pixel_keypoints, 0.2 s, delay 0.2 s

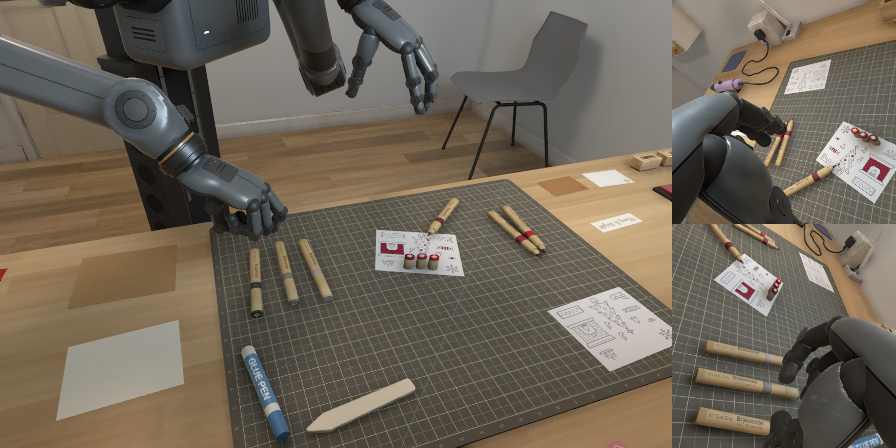R -127 16 630, 3 80 59, 99 8 -15, 13, tips 17 26 108, 26 67 109, 6 44 75, -13 40 67. L 78 -199 665, -1 81 59, -88 -28 37, 96, tips 17 13 122, 29 -106 123, 6 -107 125, -18 -107 121. Camera 1221, 1 -81 -59

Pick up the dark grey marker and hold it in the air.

R401432528404534525427535526t500500500i500500500m500501500r500500500 L556182501
